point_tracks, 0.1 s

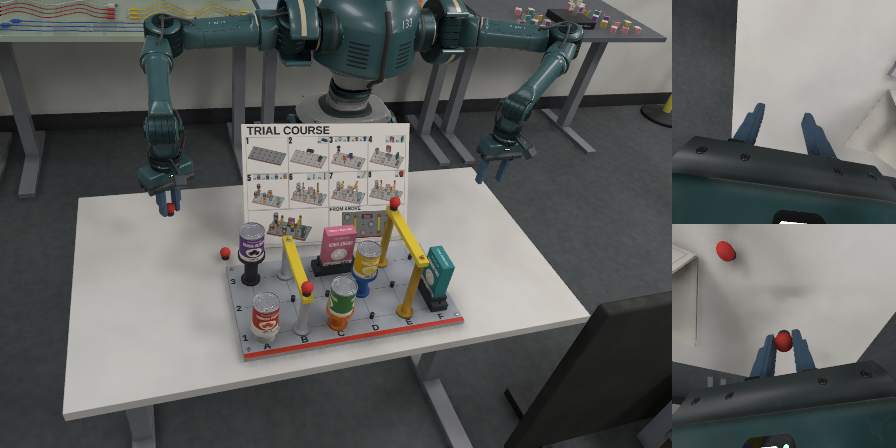R -384 -37 1243, -13 75 65, -68 41 -61, 23. L 412 -124 1445, -12 75 65, -94 12 -31, 52. Base. Camera 934, 12 -75 -65
0: (164.5, 164.1, 1.165)
1: (176.5, 203.1, 1.256)
2: (160.5, 210.5, 1.230)
10: (503.2, 138.7, 1.367)
11: (476.9, 177.9, 1.434)
12: (499.9, 175.4, 1.456)
base: (0.000, 0.000, 0.000)

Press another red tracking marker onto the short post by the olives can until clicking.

0: (182.7, 160.0, 1.143)
1: (189.6, 202.0, 1.227)
2: (182.1, 205.5, 1.215)
